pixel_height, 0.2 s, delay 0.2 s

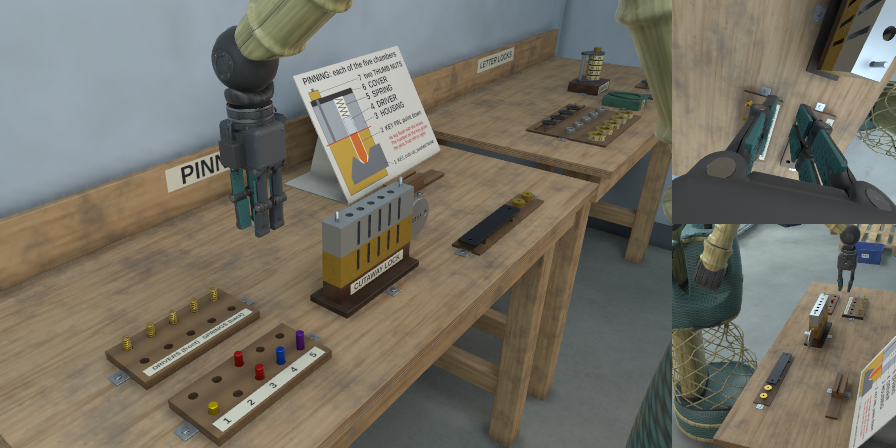R -116 392 778, 1 100 0, 76 -1 -65, 27. Camera 564, 0 46 89, 100 1 0

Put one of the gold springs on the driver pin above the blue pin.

R200248143500500501500
